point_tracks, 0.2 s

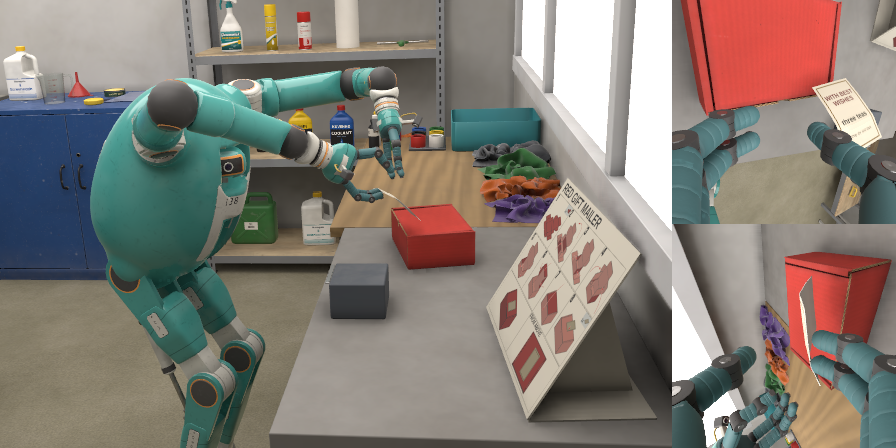R 103 -97 1805, 85 33 42, -46 86 25, 44, tips 0 -31 145, 12 30 146, -12 30 147. L 149 -136 1959, 14 95 -27, 1 -27 -96, 38, tips 0 28 145, 12 -28 147, -12 -27 147. Base. Camera 1463, -4 -95 -30
0: (335.7, 160.4, 1.755)
1: (387.7, 167.4, 1.798)
2: (374.3, 192.3, 1.813)
3: (0.000, -0.031, 0.145)
4: (0.012, 0.030, 0.146)
5: (-0.012, 0.030, 0.147)
10: (388.3, 121.8, 1.991)
11: (397.1, 163.1, 1.931)
12: (395.2, 171.2, 1.987)
13: (0.000, 0.028, 0.145)
14: (0.012, -0.028, 0.147)
15: (-0.012, -0.027, 0.147)
base: (0.000, 0.000, 0.000)

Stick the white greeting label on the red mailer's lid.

0: (349.8, 158.1, 1.779)
1: (401.8, 165.0, 1.816)
2: (388.1, 189.3, 1.836)
10: (401.1, 126.0, 2.003)
11: (410.6, 163.2, 1.930)
12: (408.6, 174.0, 1.982)
13: (0.000, 0.024, 0.144)
14: (0.012, -0.025, 0.146)
15: (-0.012, -0.024, 0.146)
